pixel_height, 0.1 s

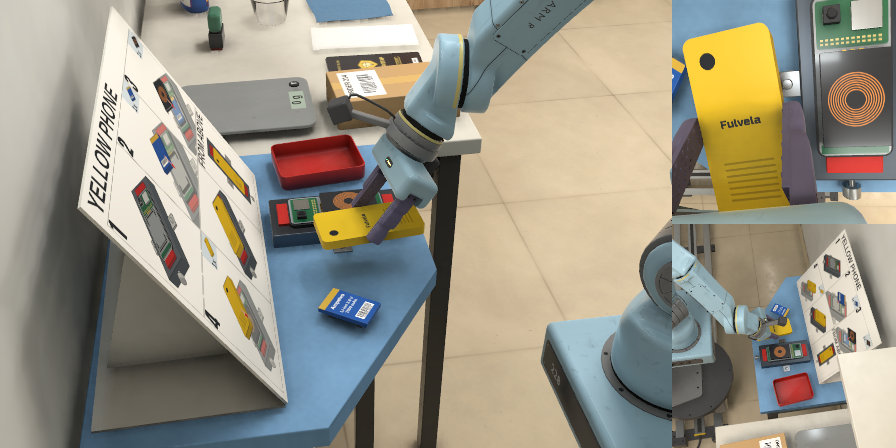R 23 569 807, -57 81 -15, -24 0 97, 57. Camera 633, -1 60 80, 100 2 0

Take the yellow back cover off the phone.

R370228038500497500490
